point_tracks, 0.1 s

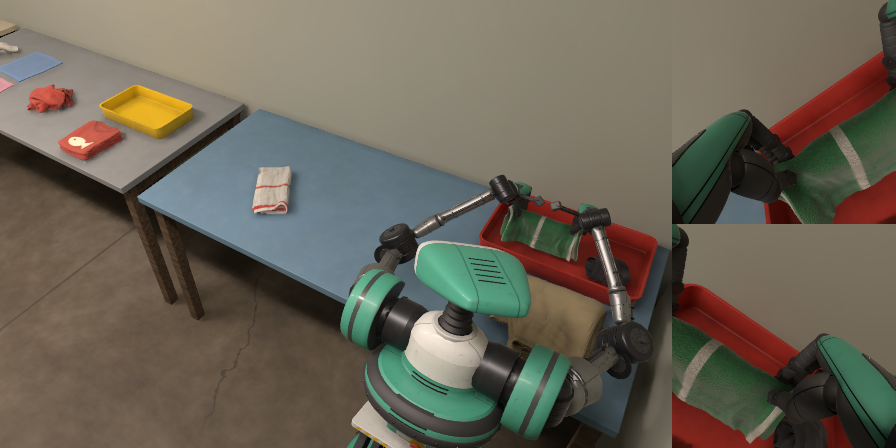R 728 16 1626, 4 56 82, 49 -73 48, 2, tips 19 36 125, 21 56 127, 5 51 127, -13 47 122, -27 49 109. L 588 -44 1696, 23 64 74, -57 70 -42, 3, tips 12 -33 125, 22 -51 126, 4 -52 127, -13 -49 123, -27 -49 110. Base. Camera 1296, -3 -73 -68
0: (588.3, 204.9, 1.527)
1: (573.4, 231.0, 1.620)
2: (575.4, 225.6, 1.631)
3: (0.019, 0.036, 0.125)
4: (0.021, 0.056, 0.127)
5: (0.005, 0.051, 0.127)
6: (-0.013, 0.047, 0.122)
7: (-0.027, 0.049, 0.109)
10: (521.3, 183.1, 1.608)
11: (518.7, 211.7, 1.691)
12: (521.8, 206.7, 1.701)
13: (0.012, -0.033, 0.125)
14: (0.022, -0.051, 0.126)
15: (0.004, -0.052, 0.127)
16: (-0.013, -0.049, 0.123)
17: (-0.027, -0.049, 0.110)
base: (0.000, 0.000, 0.000)

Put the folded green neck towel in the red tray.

0: (587.8, 206.7, 1.543)
1: (573.2, 232.1, 1.637)
2: (574.9, 227.3, 1.646)
3: (0.021, 0.081, 0.099)
4: (0.018, 0.025, 0.112)
5: (0.005, 0.035, 0.118)
10: (521.5, 184.9, 1.624)
11: (519.1, 213.0, 1.708)
12: (521.7, 208.7, 1.717)
13: (0.022, -0.079, 0.099)
14: (0.018, -0.024, 0.111)
15: (0.006, -0.035, 0.117)
16: (-0.013, -0.048, 0.122)
